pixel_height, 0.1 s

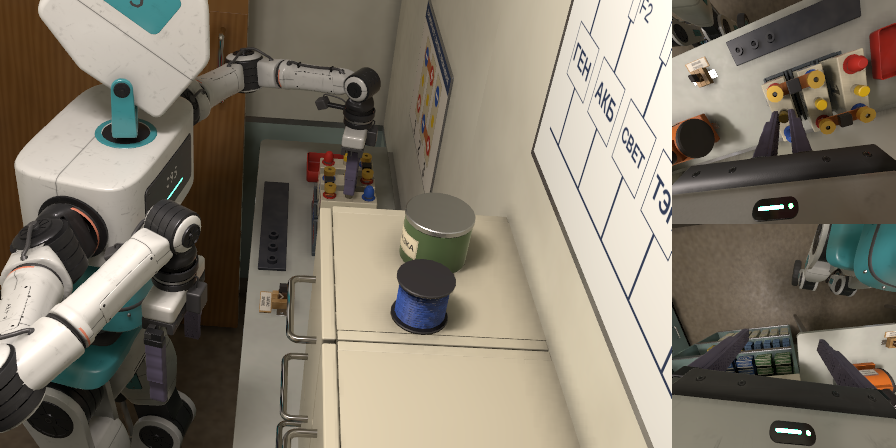R -158 965 938, 0 100 0, 23 0 97, 128. L 132 1073 1624, 0 100 0, 17 0 99, 17. Base. Camera 1253, 5 59 81, 100 -9 0

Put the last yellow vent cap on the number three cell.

L349186177500518500483 B500500500
